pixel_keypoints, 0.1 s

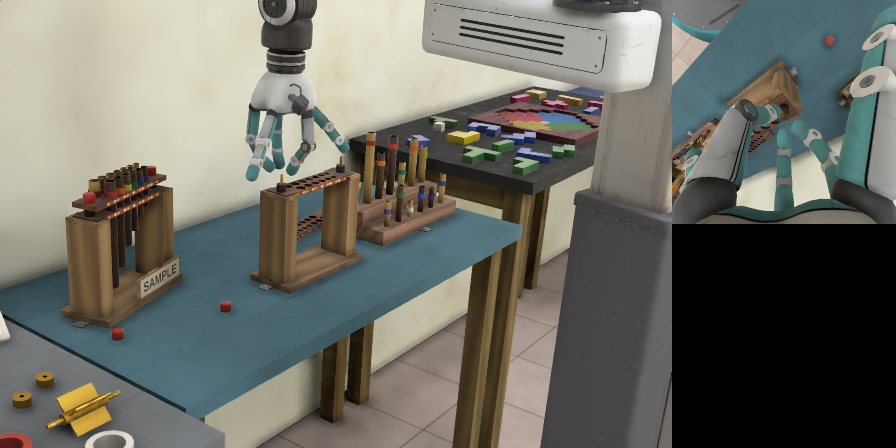R -85 -96 1425, -5 94 34, -79 -25 56, 21, tips 0 -19 147, 112 -37 130, 11 15 147, -11 15 146, -113 -36 129. Base. Camera 1223, 5 -94 -34

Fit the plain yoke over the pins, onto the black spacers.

R448298500467418491425401509t500467507i501500499m520527507r480527508l500500500 B500500500
